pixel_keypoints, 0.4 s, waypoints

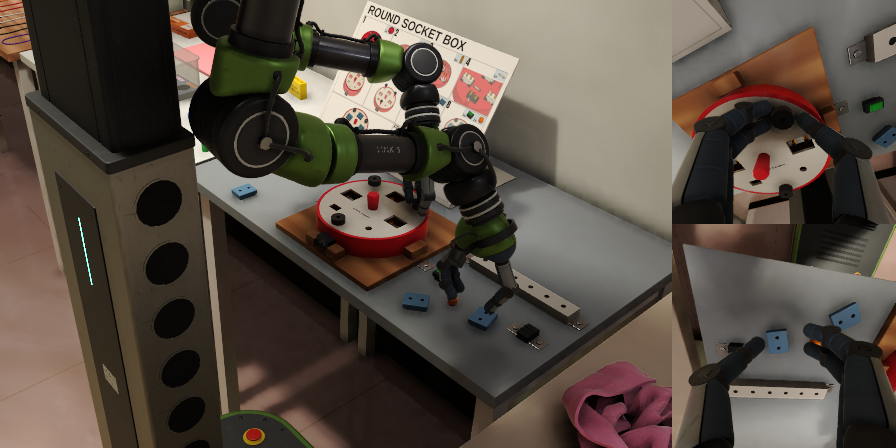R 210 110 1239, -6 81 58, -80 -39 45, 42, tips 0 -30 146, 12 29 147, -12 29 147. L 149 -42 1457, -1 84 55, 19 54 -82, 27, tips 0 23 145, 12 -22 146, -12 -21 146. Base. Camera 836, 1 -84 -55

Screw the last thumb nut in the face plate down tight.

R648512500655620499617592501t500500500i500500500m500500500 L586376500586471504578457496t500495500i500506500m500506500
